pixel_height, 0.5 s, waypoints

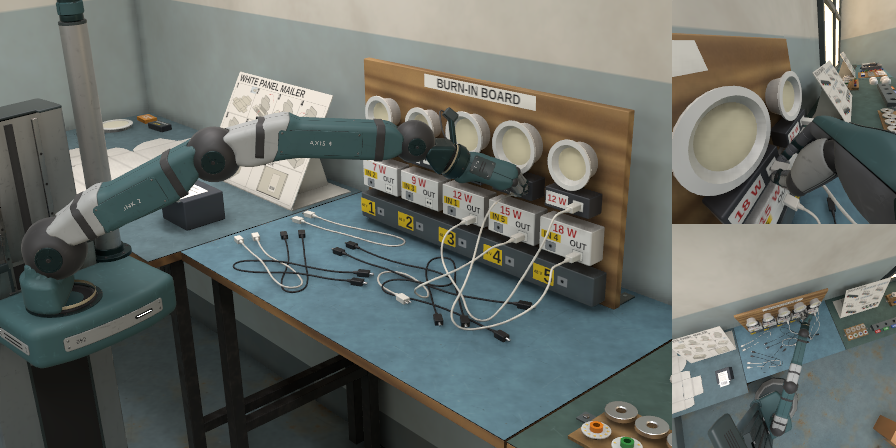R 312 594 1596, 51 62 59, 75 2 -67, 1, tips 12 37 123, 15 61 127, 7 45 63. Base. Camera 802, -2 38 93, 100 5 0

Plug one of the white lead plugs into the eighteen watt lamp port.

R515187207500499500499t501507498i502490497m500500501 B500500501
